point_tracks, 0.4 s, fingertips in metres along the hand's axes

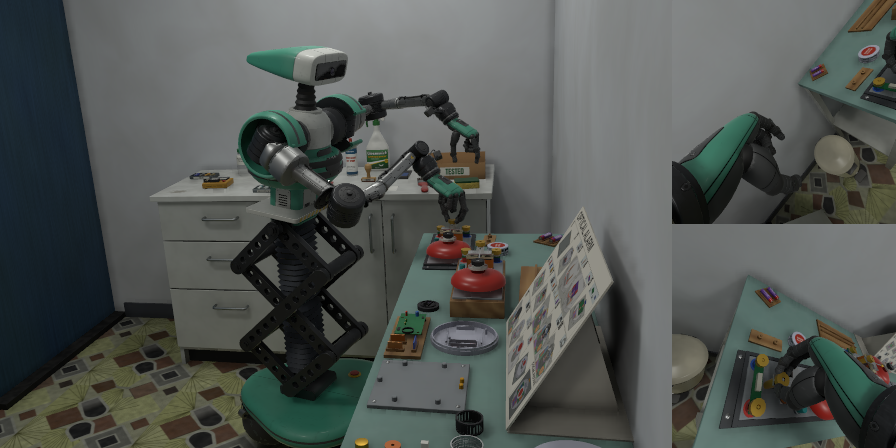R 348 -18 2052, 7 96 28, 82 10 -57, 14, tips 13 33 124, 24 59 124, 6 65 125, -10 42 56, -22 42 51. L 433 -216 2292, 8 96 28, -83 -9 55, 41, tips 15 -9 125, 15 -85 126, 6 -43 74, -10 -40 66, -21 -39 59. Base. Camera 648, -7 -96 -28
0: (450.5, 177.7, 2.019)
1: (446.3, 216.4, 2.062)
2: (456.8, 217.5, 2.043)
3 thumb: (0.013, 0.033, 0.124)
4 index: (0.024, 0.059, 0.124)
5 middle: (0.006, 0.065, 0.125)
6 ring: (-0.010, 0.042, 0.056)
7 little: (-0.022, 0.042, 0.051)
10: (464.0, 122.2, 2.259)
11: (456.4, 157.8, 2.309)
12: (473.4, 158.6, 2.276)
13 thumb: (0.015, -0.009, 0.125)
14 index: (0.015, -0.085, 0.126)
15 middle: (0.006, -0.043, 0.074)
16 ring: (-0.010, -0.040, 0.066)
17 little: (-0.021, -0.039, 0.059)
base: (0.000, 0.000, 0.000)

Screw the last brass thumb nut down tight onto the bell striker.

0: (450.1, 177.9, 2.016)
1: (445.3, 216.6, 2.060)
2: (456.7, 217.9, 2.039)
3 thumb: (0.013, 0.031, 0.124)
4 index: (0.024, 0.060, 0.124)
5 middle: (0.006, 0.066, 0.125)
7 little: (-0.021, 0.041, 0.051)
10: (464.0, 122.3, 2.260)
11: (456.5, 157.9, 2.309)
12: (473.4, 158.6, 2.276)
17 little: (-0.022, -0.039, 0.059)
